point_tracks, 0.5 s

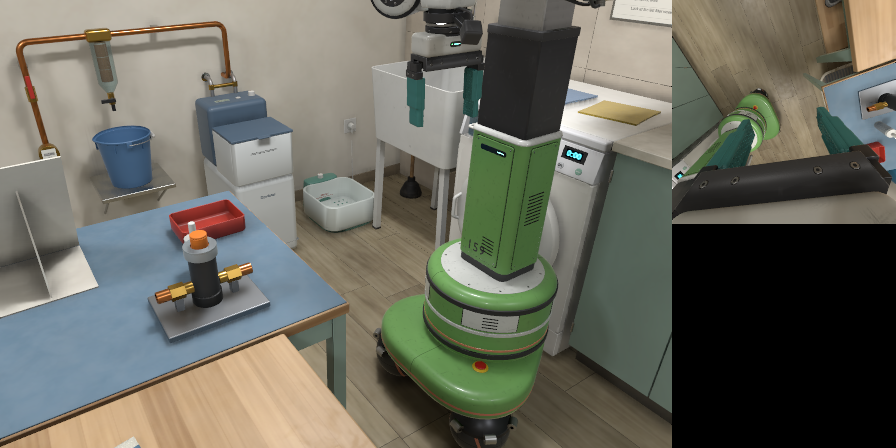R 171 -176 843, 6 89 46, -93 22 -30, 88. Camera 1415, -1 -88 -48
0: (445.8, 32.1, 0.788)
1: (472.0, 106.8, 0.859)
2: (412.8, 117.1, 0.826)

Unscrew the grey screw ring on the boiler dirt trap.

0: (366.8, 61.1, 0.806)
1: (401.2, 136.1, 0.859)
2: (334.3, 138.4, 0.862)
